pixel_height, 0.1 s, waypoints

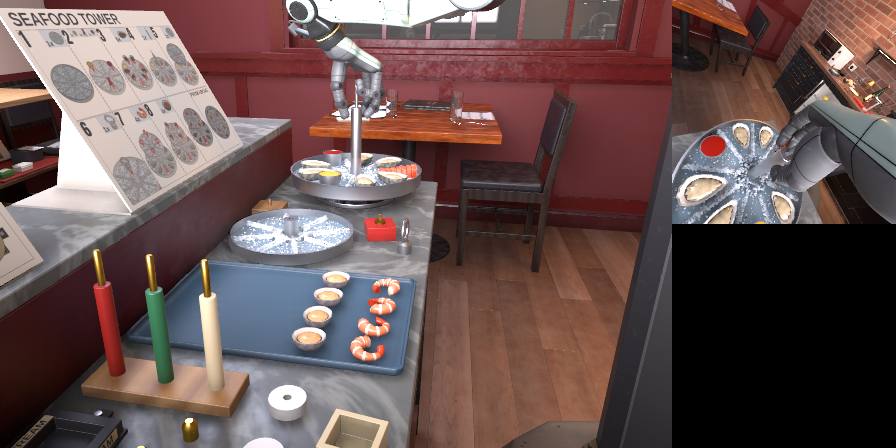R 44 197 1225, 0 100 1, 89 0 45, 33, tips 19 30 148, 31 82 150, 8 83 150, -13 49 77. Base. Camera 404, 0 36 93, 100 0 0

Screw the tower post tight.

R354109207500494500501t500500500i500499500m500500500r500500502 B500500500
